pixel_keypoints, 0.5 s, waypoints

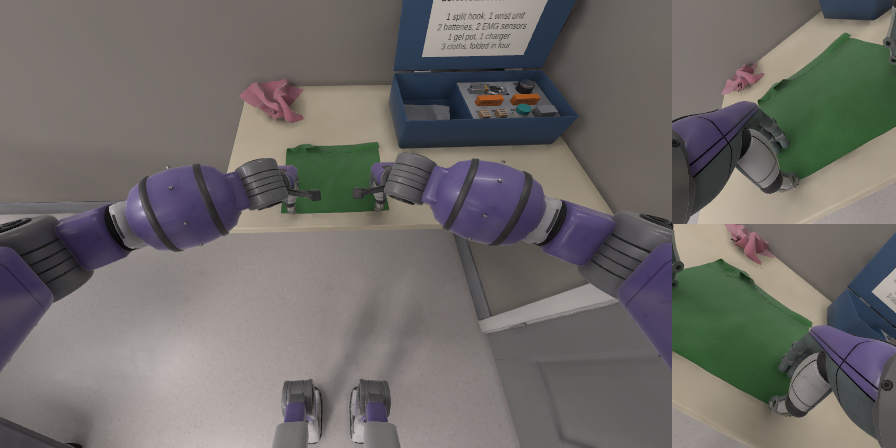R 100 -65 629, 0 50 87, -4 -87 50, 37, tips 14 21 124, 21 72 125, 4 72 125, -12 73 122. L -106 -58 624, 0 49 87, 4 87 -49, 36, tips 14 -21 124, 21 -72 125, 4 -72 125, -12 -72 122. Base. Head 0 60. Camera 1287, 0 -50 -87

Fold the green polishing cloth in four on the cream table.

R547411508540472513538451500t500507500i500490500m500492500r500490500 L448417508456476513457456500t500493500i500509500m500510500r500510500 B500500500
